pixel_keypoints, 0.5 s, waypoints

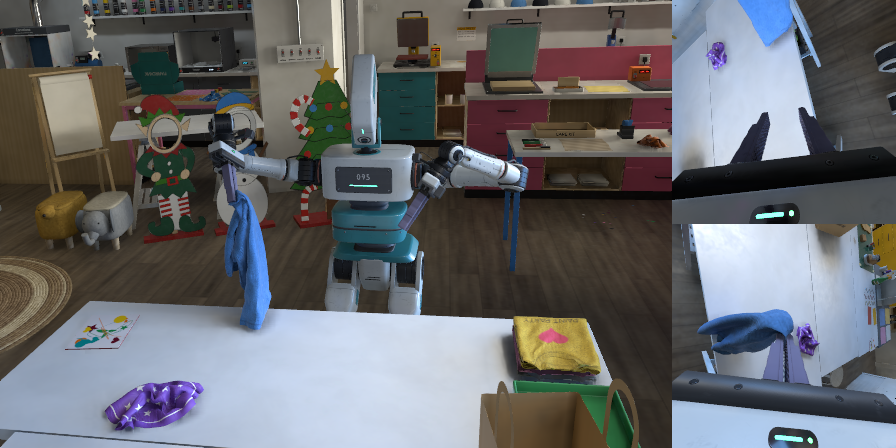R -306 -74 1846, 18 92 -34, -41 -25 -88, 4. L 206 5 1871, -54 84 6, 23 7 97, 51. Base. Camera 1725, -4 -93 -35

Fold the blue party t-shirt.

R411381509417432501415429506 L588451500568502500565500500 B500500500
